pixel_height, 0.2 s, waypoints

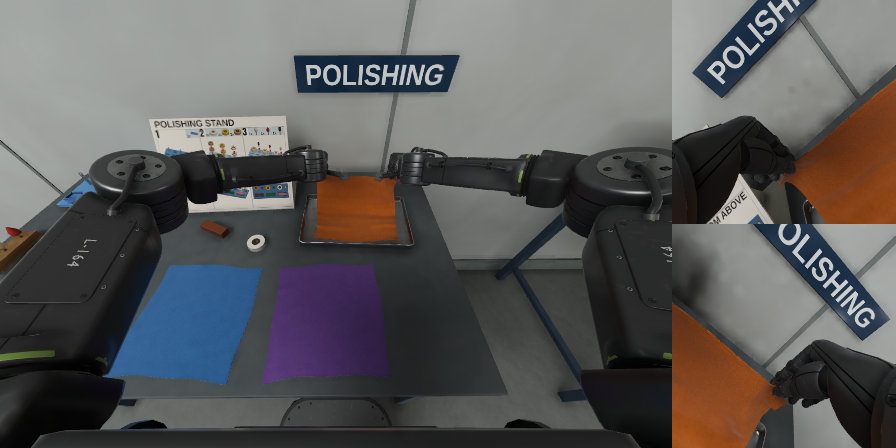R 172 419 576, 1 93 36, 3 -36 93, 0, tips 12 37 105, 21 41 105, 2 40 106, -10 38 102, -24 40 92. L -40 418 583, 1 93 36, -3 36 -93, 0, tips 11 -35 106, 17 -45 106, 3 -41 106, -11 -38 102, -24 -40 91. Base. Head 0 48. Camera 565, 0 75 67, 100 0 0

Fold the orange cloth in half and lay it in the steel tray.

R390175140502500500501t502516494i497490496m501495498r500500500l500501500 L322173141502500500501t503482494i500512496m501504497l500500500 B500500500
